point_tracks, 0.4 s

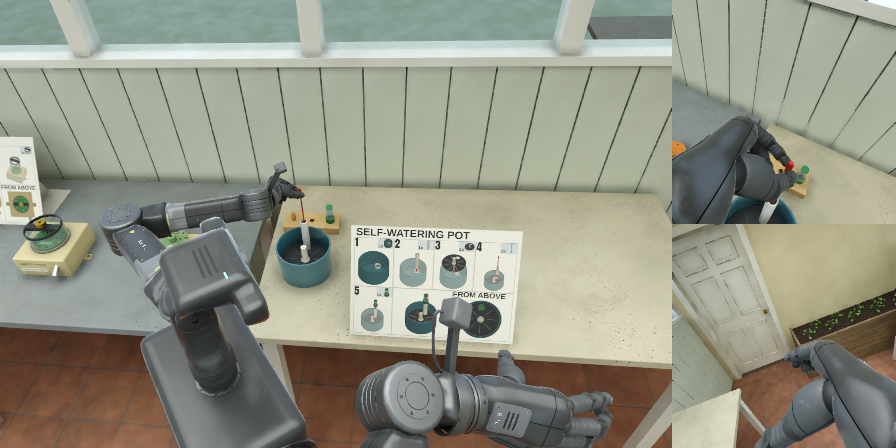R 259 187 621, 56 -5 82, 79 33 -52, 96, tips 15 -12 123, 21 106 124, 4 106 125, -13 107 122, -28 104 102. L -103 -86 1424, 69 16 71, 52 57 -63, 0, tips 15 -38 124, 16 -59 125, 7 -43 70, -10 -41 62, -21 -39 57. Base. Camera 1173, -6 -72 -69
0: (524.3, 414.5, 0.522)
1: (504.0, 356.2, 0.651)
2: (601.3, 403.4, 0.591)
3: (0.015, -0.012, 0.123)
4: (0.021, 0.106, 0.124)
5: (0.004, 0.106, 0.125)
6: (-0.013, 0.107, 0.122)
7: (-0.028, 0.104, 0.102)
10: (263.3, 182.5, 1.339)
11: (299.3, 193.8, 1.417)
12: (295.9, 190.0, 1.430)
13: (0.015, -0.038, 0.124)
14: (0.016, -0.059, 0.125)
15: (0.007, -0.043, 0.070)
16: (-0.010, -0.041, 0.062)
17: (-0.021, -0.039, 0.057)
base: (0.000, 0.000, 0.000)

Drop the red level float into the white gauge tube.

0: (524.4, 414.7, 0.522)
1: (504.1, 356.3, 0.651)
2: (601.4, 403.5, 0.591)
10: (266.4, 200.1, 1.380)
11: (301.2, 210.1, 1.459)
12: (297.8, 206.2, 1.472)
13: (0.016, -0.041, 0.124)
14: (0.016, -0.056, 0.125)
16: (-0.010, -0.041, 0.063)
